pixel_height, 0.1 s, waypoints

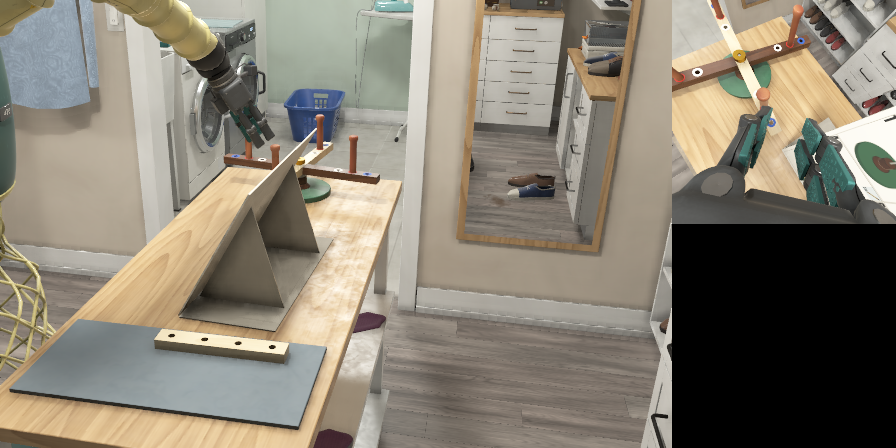R -175 487 1647, 44 86 24, 48 0 -88, 42. Camera 715, 0 40 92, 100 -1 0

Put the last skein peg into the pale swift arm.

R262128240500502500500
